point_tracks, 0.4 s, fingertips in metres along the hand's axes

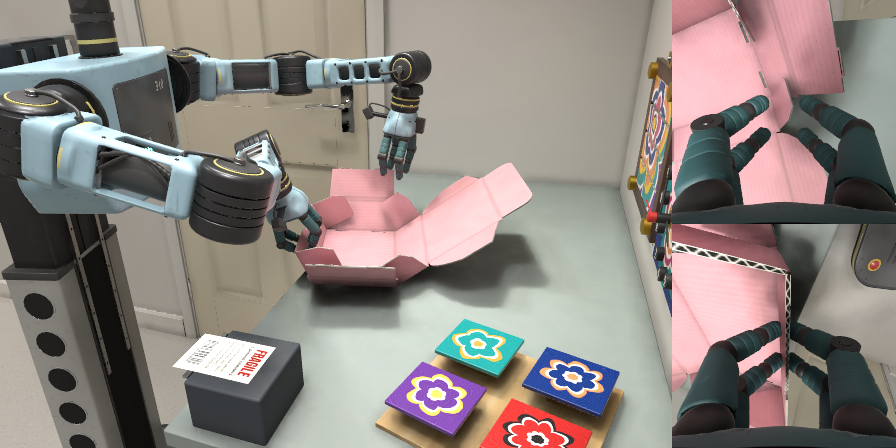R -59 43 1065, 36 77 53, -93 28 22, 0, tips 18 -8 129, 19 6 129, -19 7 129, -19 -7 129. L 132 -124 1187, -9 89 45, 42 -38 83, 27, tips 19 22 131, 19 -22 131, -19 -22 131, -19 22 131. Base. Camera 517, -5 -91 -40
0: (280.7, 196.7, 1.001)
1: (310.1, 242.9, 1.063)
2: (300.9, 245.6, 1.067)
3 thumb: (0.018, -0.008, 0.129)
4 index: (0.019, 0.006, 0.129)
5 middle: (-0.019, 0.007, 0.129)
6 ring: (-0.019, -0.007, 0.129)
10: (402.2, 114.9, 1.134)
11: (397.6, 164.5, 1.207)
12: (390.7, 170.6, 1.168)
13 thumb: (0.019, 0.022, 0.131)
14 index: (0.019, -0.022, 0.131)
15 middle: (-0.019, -0.022, 0.131)
16 ring: (-0.019, 0.022, 0.131)
base: (0.000, 0.000, 0.000)

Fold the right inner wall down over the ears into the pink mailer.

0: (280.7, 197.0, 1.001)
1: (310.0, 243.1, 1.062)
2: (300.9, 245.8, 1.067)
3 thumb: (0.018, 0.001, 0.125)
4 index: (0.020, -0.011, 0.119)
5 middle: (-0.018, -0.015, 0.115)
6 ring: (-0.018, 0.011, 0.119)
10: (422.1, 130.6, 1.117)
11: (410.0, 176.4, 1.200)
12: (400.6, 182.6, 1.164)
13 thumb: (0.019, 0.022, 0.132)
16 ring: (-0.019, 0.022, 0.132)
